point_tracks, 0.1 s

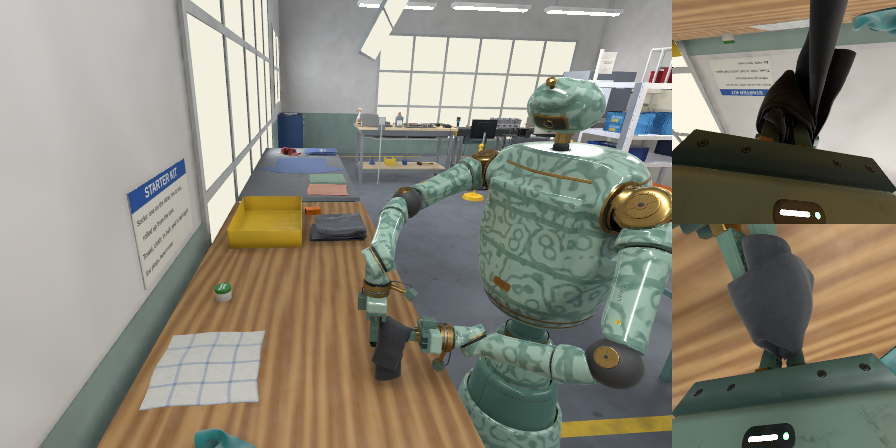R 97 285 930, -3 96 28, -9 28 -96, 7. L 139 276 930, -99 -8 9, -9 6 -99, 12. Base. Camera 1518, 2 -93 -36
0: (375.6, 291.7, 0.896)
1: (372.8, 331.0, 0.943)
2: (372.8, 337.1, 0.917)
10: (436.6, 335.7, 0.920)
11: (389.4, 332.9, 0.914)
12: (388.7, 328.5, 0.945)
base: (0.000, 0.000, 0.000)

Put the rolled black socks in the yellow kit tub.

0: (375.3, 291.6, 0.896)
1: (372.5, 331.1, 0.943)
2: (372.5, 336.8, 0.918)
10: (439.0, 336.2, 0.919)
11: (391.8, 333.3, 0.914)
12: (391.0, 328.8, 0.945)
